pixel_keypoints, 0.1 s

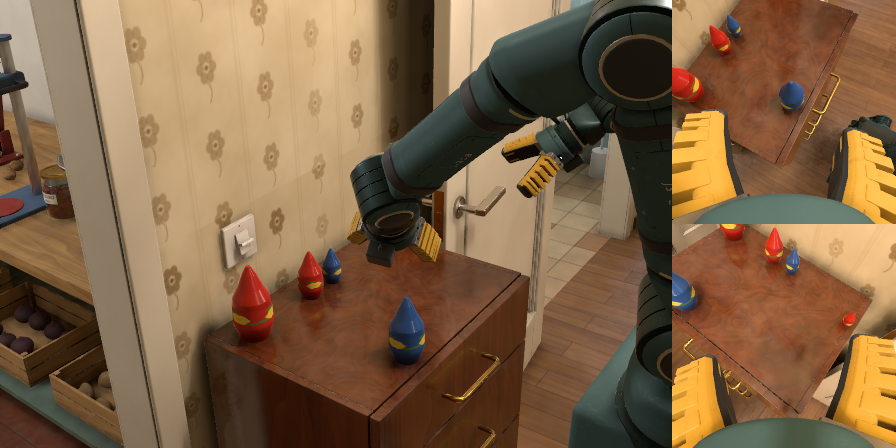R 320 -92 1404, -76 54 35, -9 -62 78, 76. L 78 22 1073, 11 31 94, 95 25 -19, 69. Camera 800, -4 -89 -45

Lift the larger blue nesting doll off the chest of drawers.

R723397491672478487657436487 L548464528590527516534498526
